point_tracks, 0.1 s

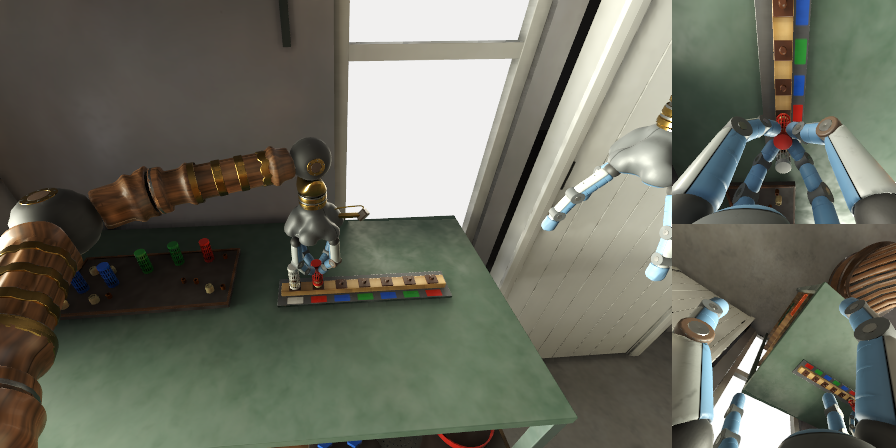R 497 4 577, 0 80 61, -99 -6 8, 195, tips 0 -110 179, 109 0 179, 0 109 179, -109 0 179. L -47 98 796, 1 79 61, 75 39 -53, 20, tips 0 18 178, 20 0 178, 0 -22 178, -20 0 178. Base. Camera 668, 0 -79 -61
0: (654.5, 164.3, 0.505)
1: (679.6, 229.1, 0.569)
2: (550.9, 221.6, 0.586)
3: (0.000, -0.110, 0.179)
4: (0.109, 0.000, 0.179)
5: (0.000, 0.109, 0.179)
6: (-0.109, 0.000, 0.179)
10: (313.5, 224.3, 0.723)
11: (321.9, 266.8, 0.786)
12: (310.0, 259.2, 0.807)
13: (0.000, 0.018, 0.178)
14: (0.020, 0.000, 0.178)
15: (0.000, -0.022, 0.178)
16: (-0.020, 0.000, 0.178)
base: (0.000, 0.000, 0.000)

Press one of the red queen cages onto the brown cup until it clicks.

0: (654.4, 164.3, 0.504)
1: (679.7, 229.0, 0.569)
2: (550.8, 221.6, 0.586)
10: (313.6, 226.0, 0.726)
11: (319.8, 266.8, 0.792)
12: (312.3, 262.0, 0.806)
13: (0.000, 0.002, 0.168)
14: (-0.007, -0.002, 0.161)
15: (-0.001, 0.007, 0.160)
16: (0.008, -0.003, 0.160)
